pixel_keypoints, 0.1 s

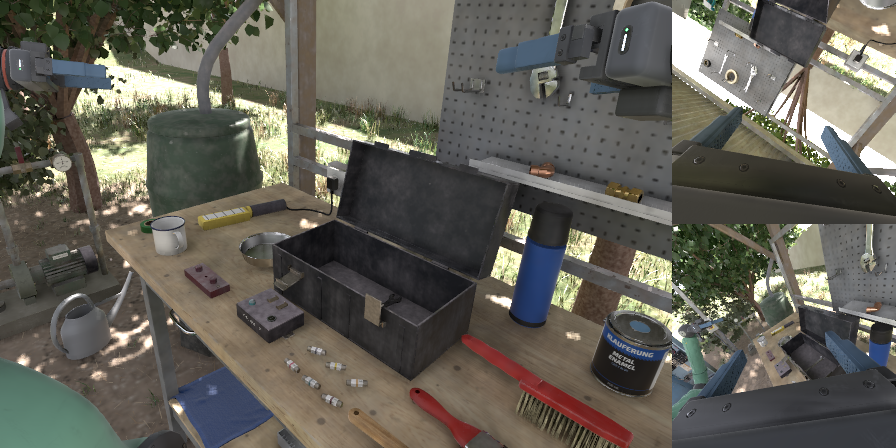R 212 -144 425, -35 -20 91, 93 5 37, 110. L -411 -255 783, 92 -3 39, -39 -12 91, 110. Camera 602, 2 -90 -43

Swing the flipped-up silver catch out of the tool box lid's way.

R855244500 L184270500268288478263275525
